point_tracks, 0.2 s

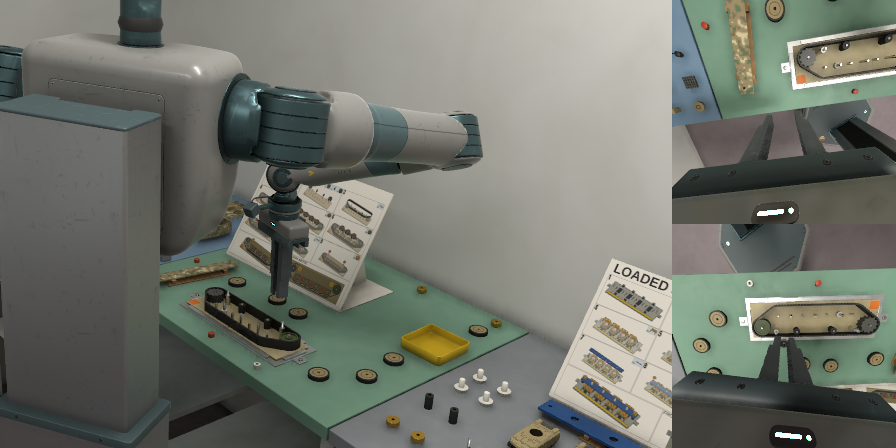R -119 138 1746, -8 93 35, -55 -33 77, 13. L -393 63 1848, -8 94 34, 69 30 -66, 40. Base. Camera 1658, 8 -93 -35
0: (281.6, 235.8, 1.705)
1: (282.3, 291.8, 1.734)
2: (274.4, 285.7, 1.759)
10: (159.1, 200.3, 1.807)
11: (165.9, 255.6, 1.828)
12: (151.1, 246.8, 1.868)
base: (0.000, 0.000, 0.000)

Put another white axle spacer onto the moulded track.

0: (262.5, 244.8, 1.700)
1: (261.7, 299.6, 1.734)
2: (257.1, 295.8, 1.749)
10: (159.2, 200.3, 1.807)
11: (165.9, 255.7, 1.828)
12: (151.1, 246.8, 1.868)
